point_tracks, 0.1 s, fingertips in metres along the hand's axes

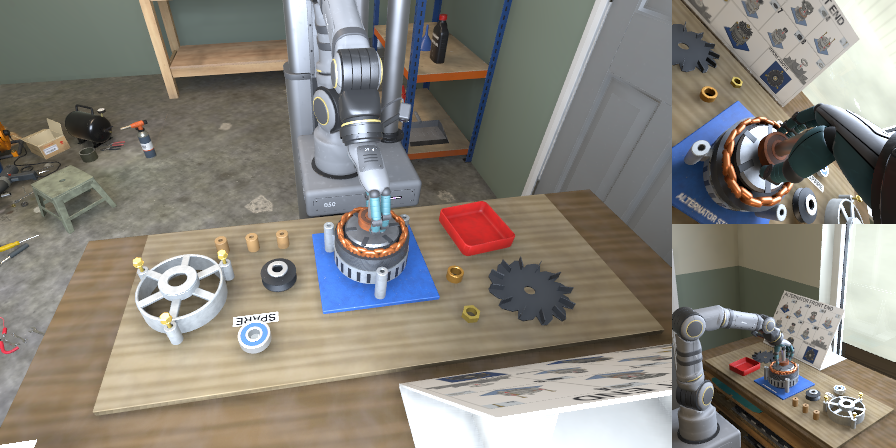R 60 -13 618, 1 74 67, 14 66 -74, 44, tips 13 10 105, 20 66 106, 6 67 106. Base. Camera 527, -1 -74 -67
0: (377.3, 148.8, 0.537)
1: (368.8, 202.0, 0.642)
2: (377.4, 228.2, 0.594)
3 thumb: (0.013, 0.010, 0.105)
4 index: (0.020, 0.066, 0.106)
5 middle: (0.006, 0.067, 0.106)
base: (0.000, 0.000, 0.000)

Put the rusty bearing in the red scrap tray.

0: (377.3, 148.8, 0.538)
1: (368.9, 202.4, 0.641)
2: (377.3, 227.9, 0.595)
3 thumb: (0.013, 0.009, 0.105)
4 index: (0.020, 0.062, 0.106)
5 middle: (0.006, 0.066, 0.105)
base: (0.000, 0.000, -0.001)
